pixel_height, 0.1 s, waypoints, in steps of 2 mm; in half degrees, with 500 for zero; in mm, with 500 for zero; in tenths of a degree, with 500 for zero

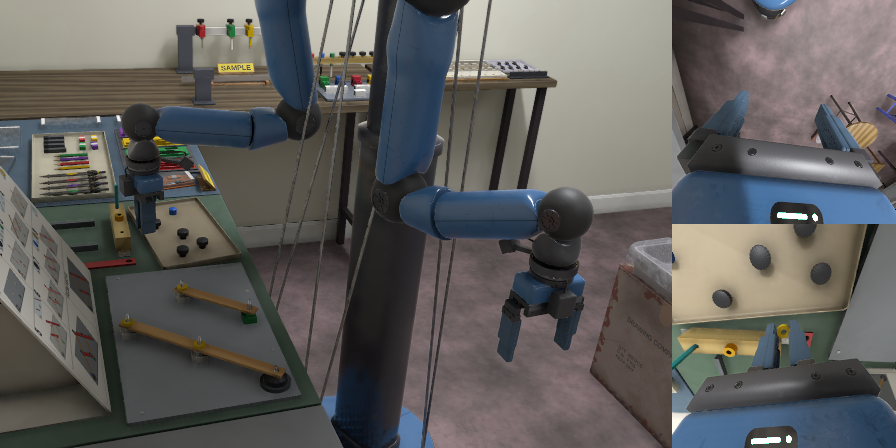R -340 743 1408, 0 100 0, 54 0 -84, 18. L 354 667 956, 0 100 0, 93 0 37, 94. Base. Camera 1604, 3 45 89, 100 -7 0

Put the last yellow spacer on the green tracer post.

R145223431500500500494 L534343469500500500500 B509504543
